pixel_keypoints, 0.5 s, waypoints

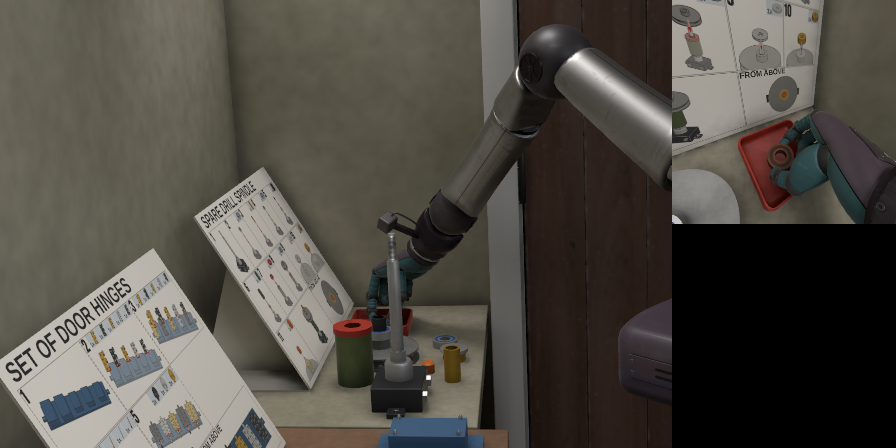R 77 161 1770, -20 98 6, -48 -15 86, 20, tips 14 23 124, 17 71 126, 7 45 62, -10 43 56, -22 42 51. Base. Camera 559, -7 -98 -21

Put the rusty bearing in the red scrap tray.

R559534499551642497536632501t500492500i500507500m500499501r500500501l500500500 B500499500
